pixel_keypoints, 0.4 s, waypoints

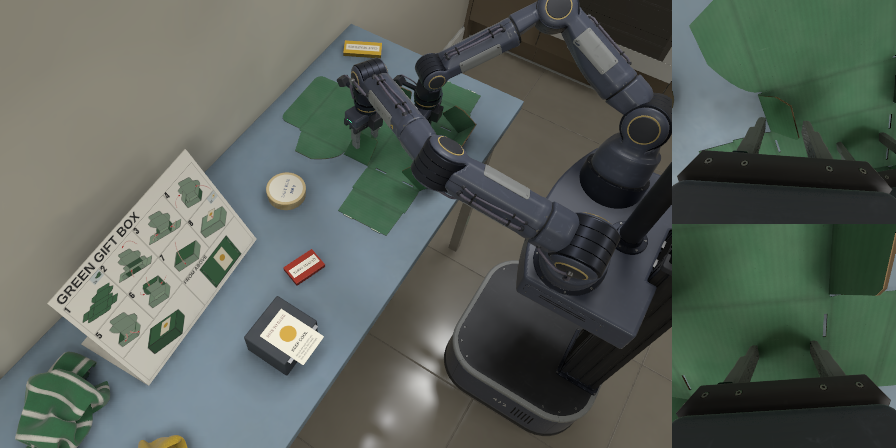R 233 -253 1654, 0 53 85, 52 -72 45, 73. L 77 -227 1582, 0 53 85, 79 -52 33, 52. Base. Camera 1284, 0 -53 -85

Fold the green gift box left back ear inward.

R588321507575381508590351505 L529318483543360483511374486 B500500500
